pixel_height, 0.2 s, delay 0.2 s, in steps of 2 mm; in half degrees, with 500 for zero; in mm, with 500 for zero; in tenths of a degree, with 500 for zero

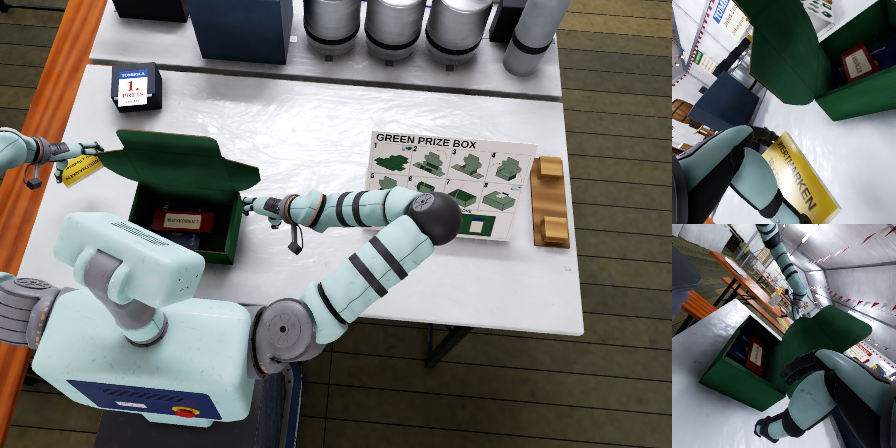R -151 1184 535, -23 97 11, -87 -26 41, 56, tips 13 5 105, 17 73 105, 3 74 105. L -603 1227 688, 0 100 1, -79 1 -62, 81, tips 13 21 98, 18 -99 99, 4 -98 101. Base. Camera 2111, 2 91 40, 100 -2 0

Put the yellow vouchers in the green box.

R260217464500500500499t500500500i500500501m500500500 L071189454499516499500t499497501i500508503m500507502 B500500500
